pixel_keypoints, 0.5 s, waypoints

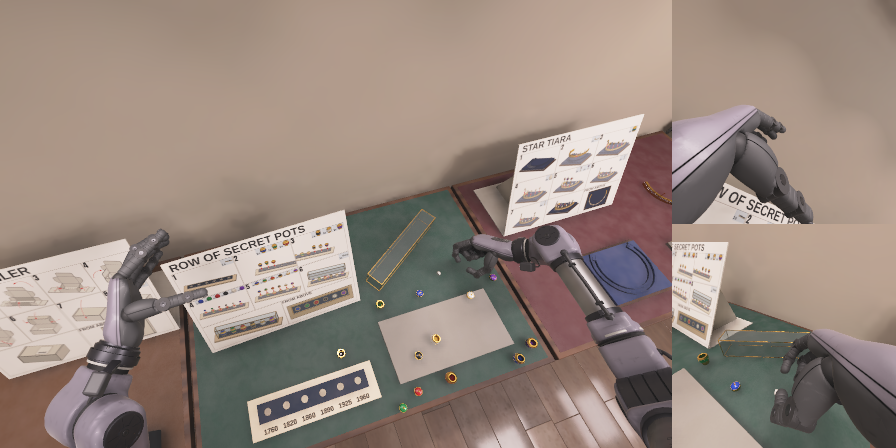R 343 115 833, -45 67 58, -55 -73 42, 11, tips 16 28 109, 23 65 110, 5 44 75, -11 40 66, -27 37 60. L -257 68 503, 73 -52 45, 62 77 -12, 96, tips 15 12 123, 26 -105 124, 5 -106 125, -16 -106 122, -40 -102 103. Base. Head -17 60. Camera 877, 0 -50 -87

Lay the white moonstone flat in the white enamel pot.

R656520501628570498618554502t500500500i500500500m500500500r500500500l500500500 L264631498363603499323519499t500500500 B500503500
